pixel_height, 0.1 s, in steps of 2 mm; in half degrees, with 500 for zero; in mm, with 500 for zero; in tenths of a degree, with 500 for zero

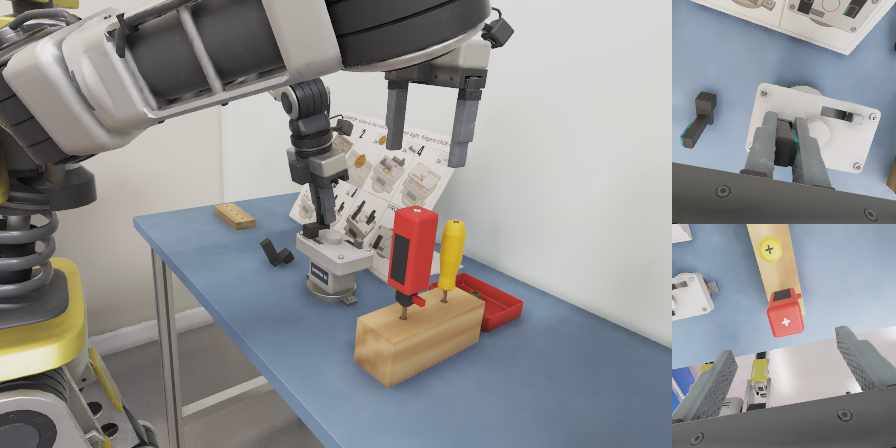R 111 102 551, 0 100 0, 60 0 -80, 90. L -3 273 782, 20 97 15, 60 0 -80, 14. Base. Camera 1256, 2 35 94, 100 -6 0

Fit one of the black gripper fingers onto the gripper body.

R423147577500500500500 L324213492500500500520
